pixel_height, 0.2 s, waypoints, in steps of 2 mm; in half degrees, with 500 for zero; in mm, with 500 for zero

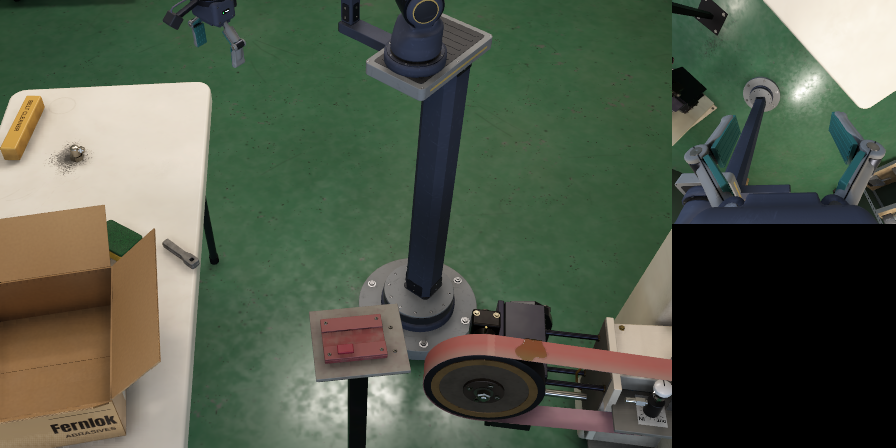R -238 888 1295, 0 100 0, -75 0 66, 96. Camera 1960, -1 73 69, 100 1 0

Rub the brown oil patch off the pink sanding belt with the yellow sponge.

hold
